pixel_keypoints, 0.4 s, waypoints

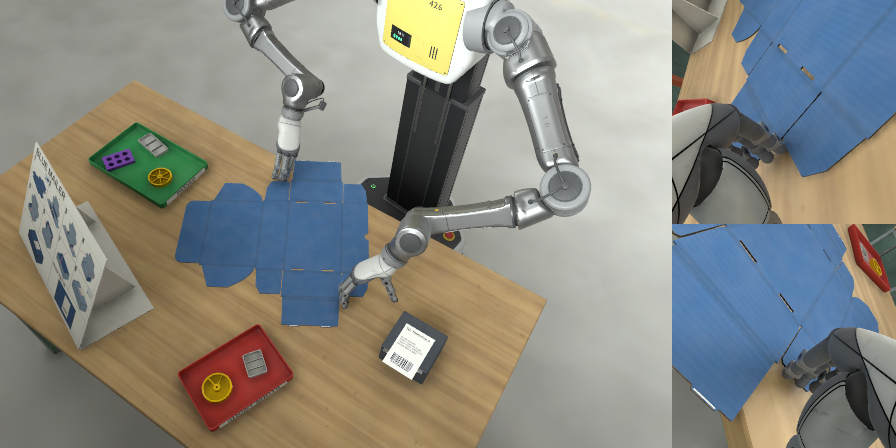R -157 -192 1655, -33 45 83, 1 88 -47, 104, tips 9 -10 133, 24 111 135, 6 112 136, -11 113 131. L 86 185 1390, 9 80 59, 100 -4 -9, 104, tips 9 10 133, 25 -112 135, 7 -112 135, -11 -113 131. Base. Camera 2052, 4 -59 -81

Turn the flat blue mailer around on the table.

R436377492428385493426437493t500500500i501503499m500500500r500500500 L540542512565597508517594512t500500500i501499500 B500500500
